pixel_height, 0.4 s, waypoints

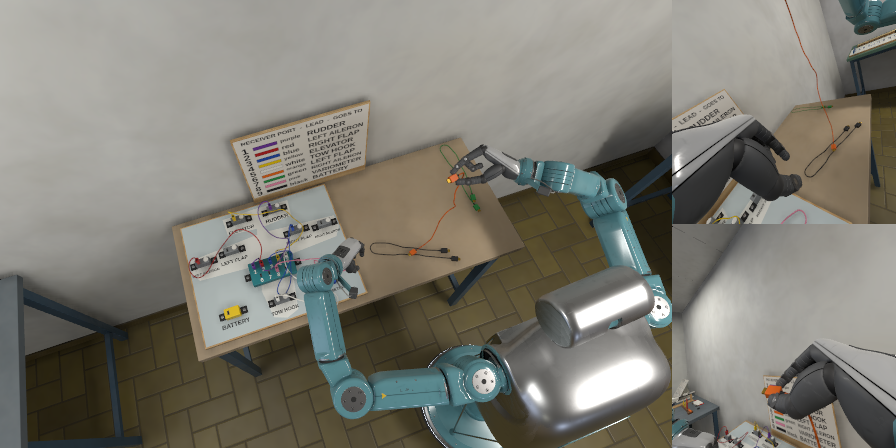R 277 871 541, -87 41 -27, -45 -46 76, 4, tips 16 33 124, 16 59 126, 7 45 64. L 43 1114 416, 30 95 7, -35 18 -92, 14, tips 15 -26 124, 15 -68 126, 7 -43 74. Base. Camera 1356, -2 90 43, 100 2 0

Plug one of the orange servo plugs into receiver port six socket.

R475129632516507521496t501508498i501493498m500500500 L358260243500500500501t500500501i500500500m500500500 B500500500
